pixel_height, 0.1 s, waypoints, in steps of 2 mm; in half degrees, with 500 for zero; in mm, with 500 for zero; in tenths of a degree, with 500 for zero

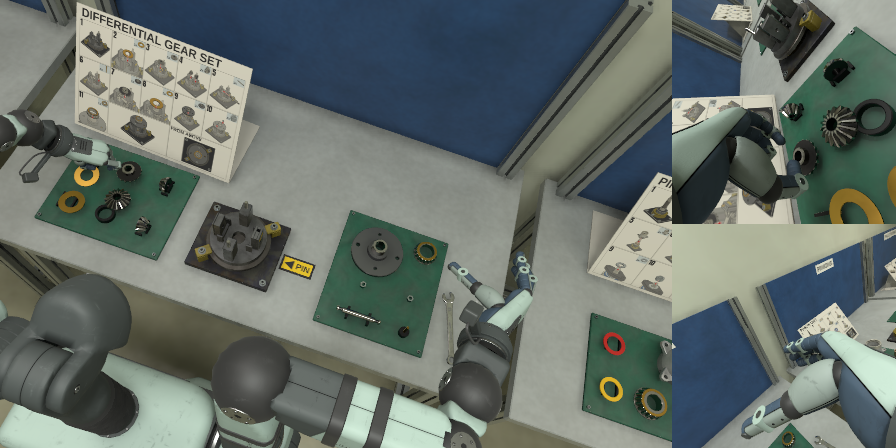R 301 658 271, -16 36 92, 98 0 17, 81, tips 13 -10 103, 18 89 104, 3 90 105, -11 90 102. L -386 1085 633, 2 98 19, -100 2 -2, 13, tips 14 -21 91, 14 -58 91, 5 -37 62, -9 -34 55. Base. Camera 2039, 12 89 43, 99 -13 0

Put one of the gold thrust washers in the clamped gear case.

R487263690500500500500 L096166473500509501499t500500500i500500500m500500500r500500499 B500500500
